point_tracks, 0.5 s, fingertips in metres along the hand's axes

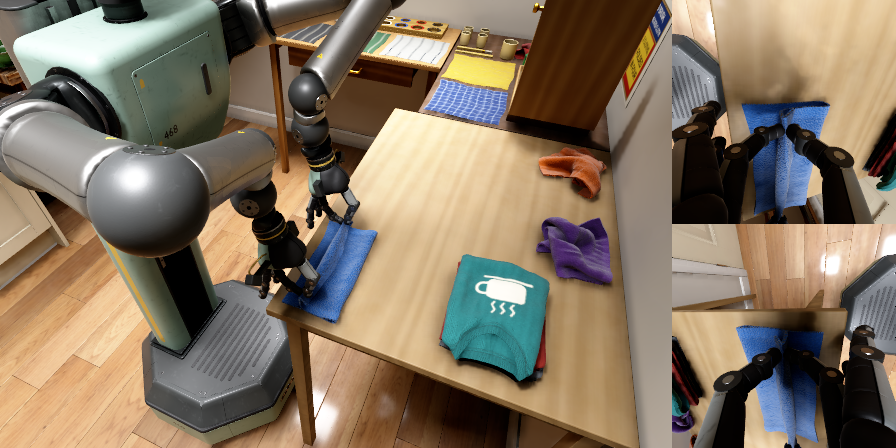R -68 130 815, 29 76 58, -87 -3 48, 1, tips 0 -12 145, 23 84 143, 0 6 146, -23 78 145. L 15 -13 961, 29 77 57, 87 3 -49, 0, tips 0 11 145, 23 -78 145, 0 -6 146, -23 -78 145. Base. Camera 1508, 1 -72 -70
0: (278.0, 244.4, 0.745)
1: (304.9, 289.3, 0.810)
2: (296.3, 288.2, 0.820)
3 thumb: (0.000, -0.012, 0.145)
4 index: (0.023, 0.084, 0.143)
5 middle: (0.000, 0.006, 0.146)
6 ring: (-0.023, 0.078, 0.145)
10: (326.0, 174.2, 0.893)
11: (345.1, 217.5, 0.956)
12: (337.6, 217.3, 0.966)
13 thumb: (0.000, 0.011, 0.145)
14 index: (0.023, -0.078, 0.145)
15 middle: (0.000, -0.006, 0.146)
16 ring: (-0.023, -0.078, 0.145)
base: (0.000, 0.000, 0.000)

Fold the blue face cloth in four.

0: (275.4, 250.7, 0.761)
1: (302.5, 294.3, 0.824)
2: (294.3, 293.3, 0.834)
3 thumb: (0.000, 0.013, 0.132)
4 index: (0.023, 0.088, 0.140)
5 middle: (0.000, -0.026, 0.125)
10: (322.7, 180.5, 0.908)
11: (342.4, 222.7, 0.971)
12: (335.0, 222.5, 0.980)
13 thumb: (0.000, -0.014, 0.132)
15 middle: (0.000, 0.026, 0.124)
16 ring: (-0.023, -0.078, 0.146)
